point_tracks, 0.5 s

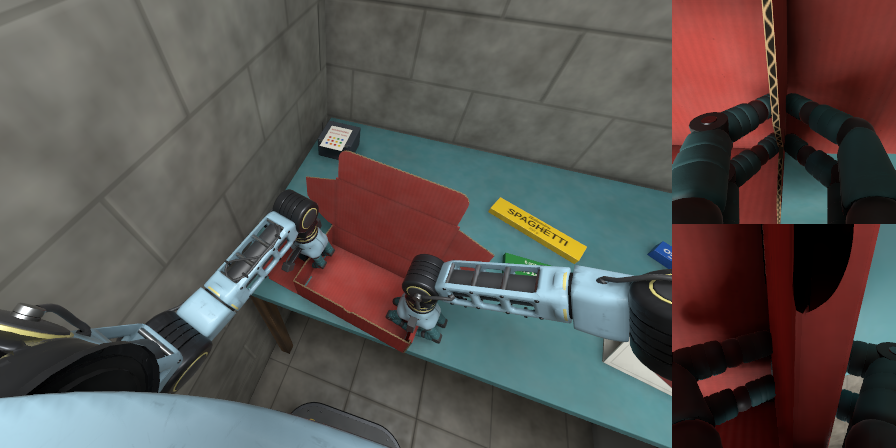R 185 240 695, 12 64 76, 86 31 -40, 4, tips 19 -12 106, 19 8 107, -19 8 107, -19 -12 106. L -52 86 762, 12 50 86, -87 -37 33, 0, tips 18 6 130, 19 -6 130, -19 -7 129, -19 6 128. Base. Head 17 54. Camera 1511, 0 -59 -81
0: (418.9, 302.8, 0.604)
1: (409.4, 323.2, 0.700)
2: (419.1, 327.7, 0.690)
3: (0.019, -0.012, 0.106)
4: (0.019, 0.008, 0.107)
5: (-0.019, 0.008, 0.107)
6: (-0.019, -0.012, 0.106)
10: (305.4, 234.4, 0.660)
11: (311.5, 254.8, 0.766)
12: (318.1, 258.0, 0.759)
13: (0.018, 0.006, 0.130)
14: (0.019, -0.006, 0.130)
15: (-0.019, -0.007, 0.129)
16: (-0.019, 0.006, 0.128)
base: (0.000, 0.000, 0.000)
head: (0.305, 0.936)

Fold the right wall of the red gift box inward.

0: (420.2, 303.2, 0.605)
1: (411.2, 323.9, 0.699)
2: (419.5, 327.7, 0.691)
3: (0.019, -0.005, 0.101)
4: (0.019, -0.004, 0.096)
5: (-0.019, -0.005, 0.096)
6: (-0.019, 0.002, 0.096)
10: (306.6, 234.6, 0.659)
11: (312.4, 255.0, 0.765)
12: (319.0, 258.2, 0.759)
13: (0.018, -0.014, 0.118)
14: (0.021, 0.024, 0.108)
15: (-0.017, 0.021, 0.108)
16: (-0.017, -0.021, 0.109)
base: (0.009, -0.125, 0.037)
